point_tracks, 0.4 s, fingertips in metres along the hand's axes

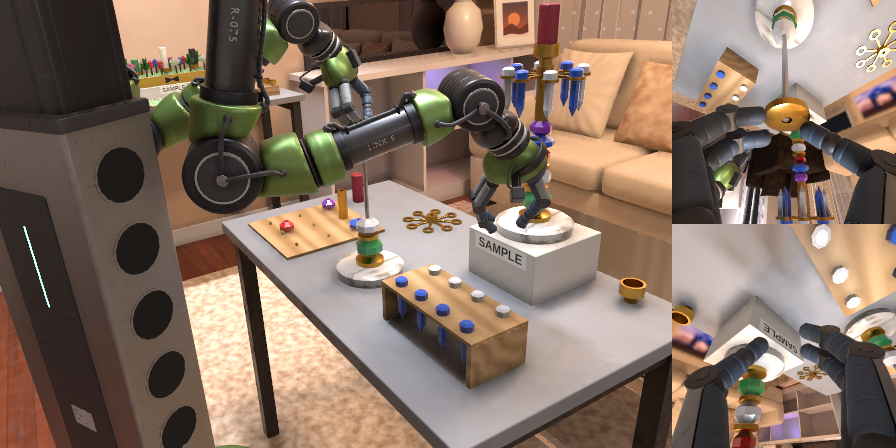R 275 -7 894, 10 73 67, -99 2 13, 31, tips 0 -24 146, 12 24 147, -12 24 147. L 57 -185 1037, 45 87 22, 40 -42 82, 27, tips 0 23 130, 12 -24 130, -12 -19 129. Base. Camera 538, -7 -92 -39
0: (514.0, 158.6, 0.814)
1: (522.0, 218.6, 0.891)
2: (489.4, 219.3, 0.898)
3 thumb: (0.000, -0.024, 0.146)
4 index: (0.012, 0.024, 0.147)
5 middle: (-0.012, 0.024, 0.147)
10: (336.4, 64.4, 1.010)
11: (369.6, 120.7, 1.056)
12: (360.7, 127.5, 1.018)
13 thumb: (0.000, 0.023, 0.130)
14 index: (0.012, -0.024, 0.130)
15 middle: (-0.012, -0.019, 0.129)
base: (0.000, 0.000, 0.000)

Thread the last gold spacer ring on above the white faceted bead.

0: (514.0, 158.6, 0.814)
1: (522.2, 218.6, 0.891)
2: (489.3, 219.3, 0.898)
3 thumb: (0.000, -0.025, 0.146)
4 index: (0.012, 0.024, 0.146)
5 middle: (-0.012, 0.024, 0.146)
10: (338.0, 89.0, 1.028)
11: (369.2, 144.5, 1.068)
12: (363.4, 149.5, 1.042)
13 thumb: (0.000, 0.021, 0.128)
14 index: (0.012, -0.018, 0.128)
